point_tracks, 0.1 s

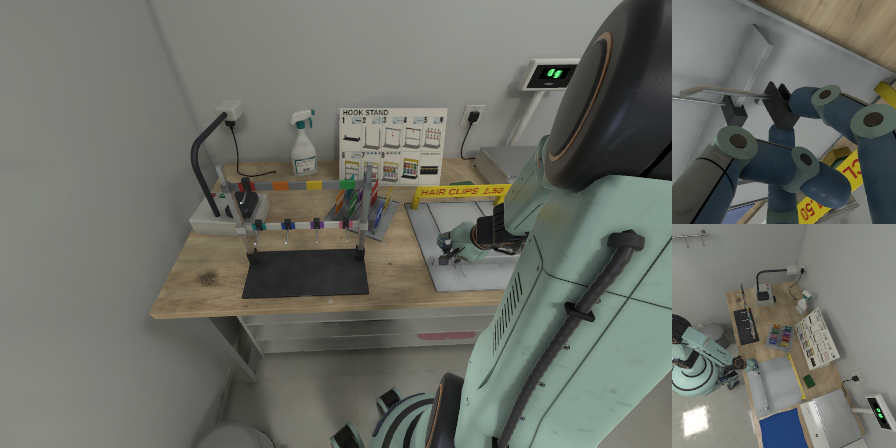R 314 66 684, -3 25 97, -4 -97 25, 24, tips 0 29 102, 13 5 147, -15 7 149. Base. Camera 627, 0 -71 -71
0: (473.5, 238.6, 0.568)
1: (449.7, 254.6, 0.679)
2: (447.3, 238.9, 0.689)
3: (0.000, 0.029, 0.102)
4: (0.013, 0.005, 0.147)
5: (-0.015, 0.007, 0.149)
base: (0.000, 0.000, 0.000)

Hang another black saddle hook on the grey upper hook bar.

0: (468.8, 223.8, 0.548)
1: (444.1, 240.8, 0.660)
2: (442.4, 230.3, 0.667)
4: (0.007, 0.004, 0.145)
5: (-0.009, 0.006, 0.147)
